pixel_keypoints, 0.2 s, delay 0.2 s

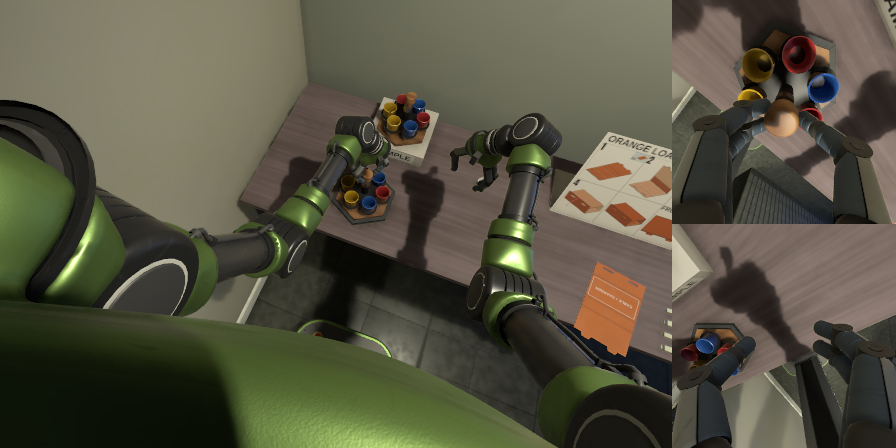R 360 -133 876, 2 40 92, 70 65 -30, 63, tips 0 -40 145, 12 40 147, -12 39 147. L 99 -153 985, -6 41 91, 93 -30 20, 27, tips 0 22 145, 12 -22 146, -12 -22 146. Base. Camera 1816, 0 -39 -92

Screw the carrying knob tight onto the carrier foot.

R647386500616412502642441499t500500500i500501499m500500500 L536393498535430493527422508t500491498i500508498m500507499 B500500500
